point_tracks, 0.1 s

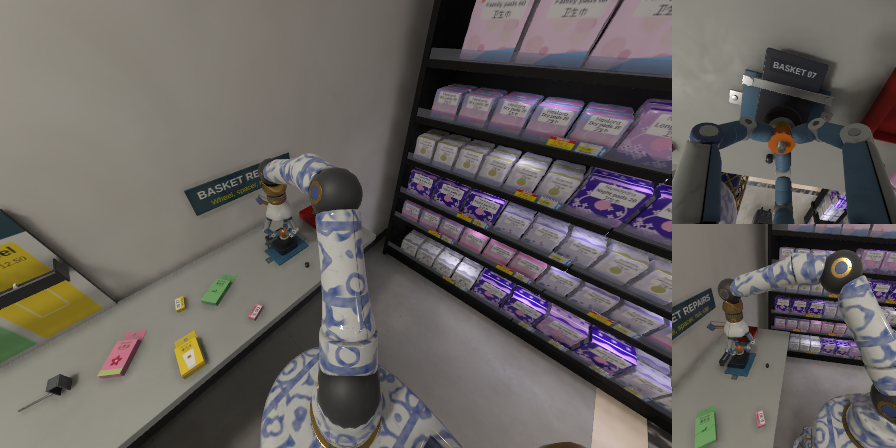R -189 34 822, 0 75 66, 87 -33 37, 21, tips 0 -20 132, 14 9 132, -16 8 132. Base. Camera 652, 0 -75 -66
0: (278.0, 206.1, 0.742)
1: (278.1, 234.2, 0.814)
2: (288.7, 230.3, 0.829)
3: (0.000, -0.020, 0.132)
4: (0.014, 0.009, 0.132)
5: (-0.016, 0.008, 0.132)
base: (0.000, 0.000, 0.000)

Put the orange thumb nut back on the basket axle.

0: (278.0, 206.6, 0.741)
1: (280.2, 232.5, 0.821)
2: (287.3, 232.3, 0.822)
3: (0.000, -0.013, 0.128)
4: (0.004, 0.002, 0.124)
5: (-0.004, 0.001, 0.124)
